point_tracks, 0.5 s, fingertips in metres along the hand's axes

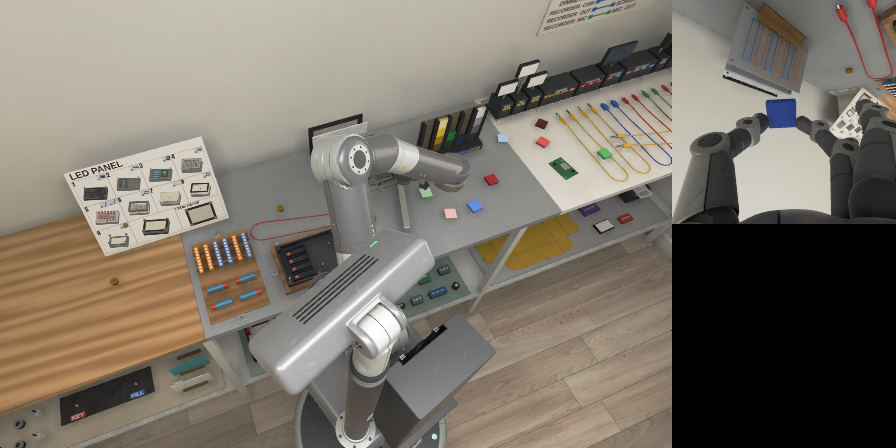R 129 -198 1404, -62 -23 75, -60 75 -27, 35, tips 0 -33 176, 30 101 174, 0 26 178, -30 101 174. Base. Camera 1334, 0 -54 -84
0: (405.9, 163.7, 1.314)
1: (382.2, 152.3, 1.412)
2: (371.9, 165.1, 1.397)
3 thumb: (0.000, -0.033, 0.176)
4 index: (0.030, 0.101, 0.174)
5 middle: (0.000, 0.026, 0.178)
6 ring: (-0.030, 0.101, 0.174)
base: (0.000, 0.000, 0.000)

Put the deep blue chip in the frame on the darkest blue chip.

0: (440.7, 153.0, 1.344)
1: (415.6, 137.6, 1.431)
2: (406.9, 145.7, 1.421)
3 thumb: (0.000, -0.027, 0.175)
4 index: (0.030, 0.100, 0.174)
5 middle: (0.000, 0.019, 0.176)
